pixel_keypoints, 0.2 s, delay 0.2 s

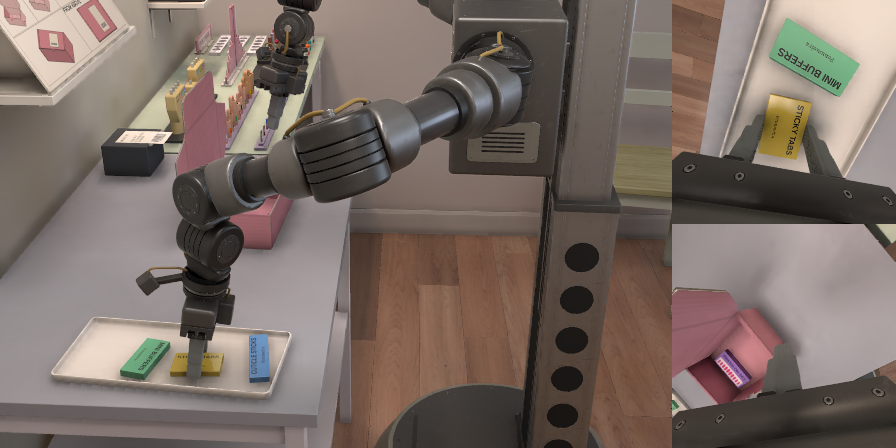R -137 -218 1914, -24 92 30, 56 -12 82, 0. L -212 205 1350, -16 88 44, 2 -44 90, 49. Base. Camera 798, -2 -90 -44

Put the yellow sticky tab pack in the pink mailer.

R449268500 L366547481362633481355668483 B500500500
